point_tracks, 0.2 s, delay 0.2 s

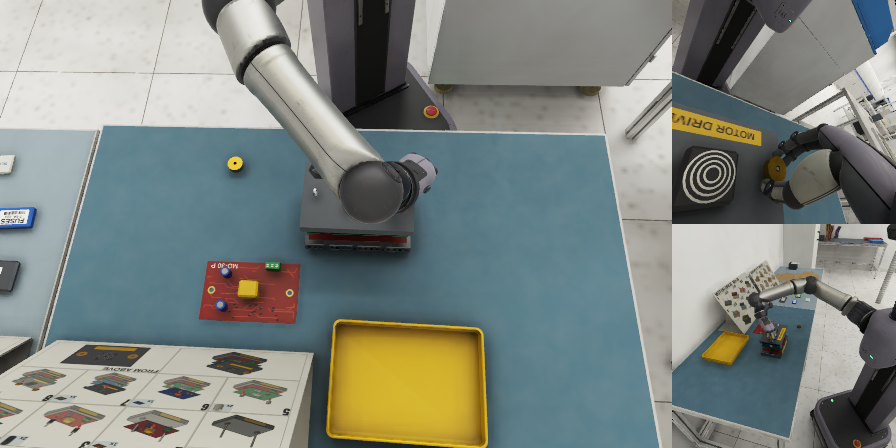R 101 -47 715, 4 36 93, 67 -70 25, 24, tips 13 19 104, 20 57 105, 5 56 104, -8 36 47. Base. Camera 775, -5 -36 -93
0: (411.0, 151.4, 0.603)
1: (392.7, 201.8, 0.709)
2: (411.4, 181.5, 0.720)
3: (0.013, 0.019, 0.104)
4: (0.020, 0.057, 0.105)
5: (0.005, 0.056, 0.104)
6: (-0.008, 0.036, 0.047)
base: (0.000, 0.000, 0.000)

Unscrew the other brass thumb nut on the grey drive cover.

0: (410.1, 151.0, 0.602)
1: (384.0, 189.4, 0.716)
2: (419.3, 192.6, 0.712)
3: (0.013, 0.017, 0.104)
4: (0.020, 0.063, 0.105)
5: (0.005, 0.062, 0.105)
6: (-0.008, 0.035, 0.051)
